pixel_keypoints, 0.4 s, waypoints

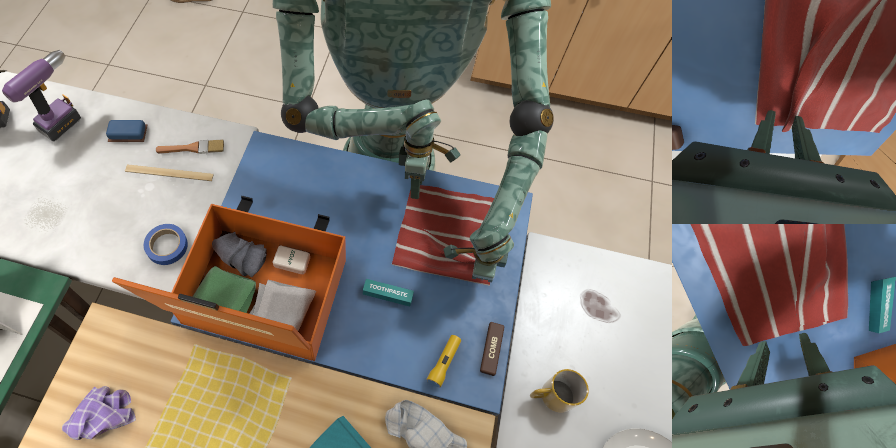R 202 -93 1481, 6 68 73, -24 72 -65, 43. L 363 103 1455, 15 32 94, 25 -93 28, 25. Base. Camera 1368, -2 -48 -88

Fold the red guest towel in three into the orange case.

R581388500581431500577456500 L651535495648545495645571494 B500500500
